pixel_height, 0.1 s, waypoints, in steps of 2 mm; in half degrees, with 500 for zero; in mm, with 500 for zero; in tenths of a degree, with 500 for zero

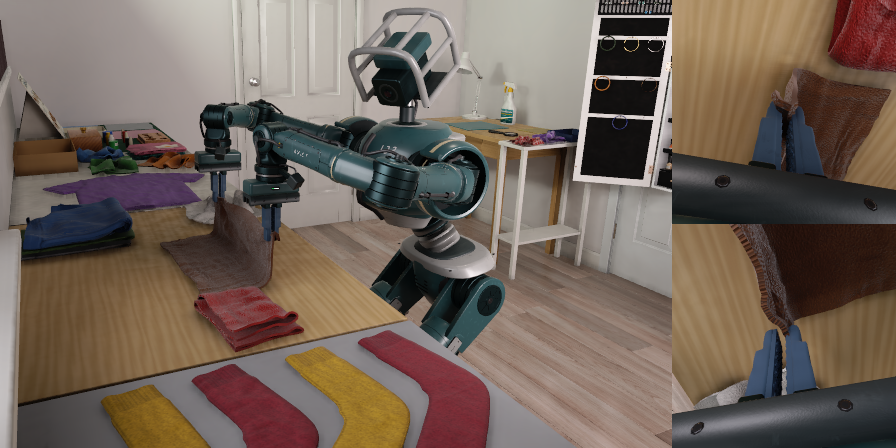R -304 419 1551, -3 100 0, -89 -3 -46, 6. L -135 419 1244, -2 100 -3, -88 -3 -47, 6. Base. Camera 1337, 0 30 95, 100 -1 0

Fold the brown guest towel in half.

R206199456500500500501 L257238457500500500501 B500500500
